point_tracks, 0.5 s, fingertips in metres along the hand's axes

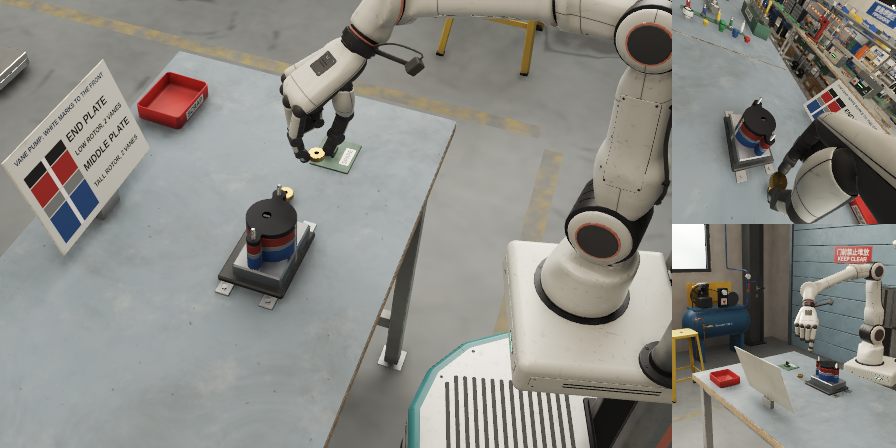R -34 -130 1437, -5 70 72, -90 28 -34, 11, tips 22 44 176, 22 89 178, 10 64 89, -15 61 79, -31 59 72. Base. Camera 1097, 4 -69 -72
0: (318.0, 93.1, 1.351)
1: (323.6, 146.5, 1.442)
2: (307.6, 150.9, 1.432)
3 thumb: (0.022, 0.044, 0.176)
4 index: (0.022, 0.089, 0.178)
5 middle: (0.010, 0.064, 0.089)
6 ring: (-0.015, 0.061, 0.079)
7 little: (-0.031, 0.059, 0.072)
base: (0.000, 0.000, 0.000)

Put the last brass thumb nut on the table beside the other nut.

0: (317.5, 138.8, 1.425)
1: (320.4, 187.4, 1.515)
2: (310.5, 190.3, 1.508)
3 thumb: (0.024, 0.055, 0.173)
4 index: (0.023, 0.078, 0.175)
5 middle: (0.009, 0.063, 0.089)
6 ring: (-0.015, 0.062, 0.079)
